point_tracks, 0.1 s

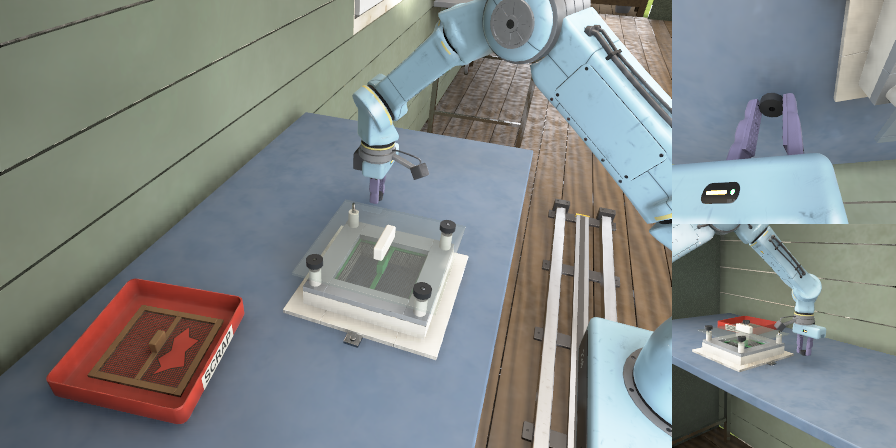R 78 -56 999, 0 82 57, -39 53 -76, 25. Base. Camera 585, 0 -81 -58
0: (376.9, 139.9, 0.930)
1: (377.9, 189.4, 1.016)
2: (370.4, 200.5, 0.982)
base: (0.000, 0.000, 0.000)

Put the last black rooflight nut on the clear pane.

0: (377.6, 113.7, 0.895)
1: (376.2, 170.1, 0.971)
2: (373.3, 175.0, 0.956)
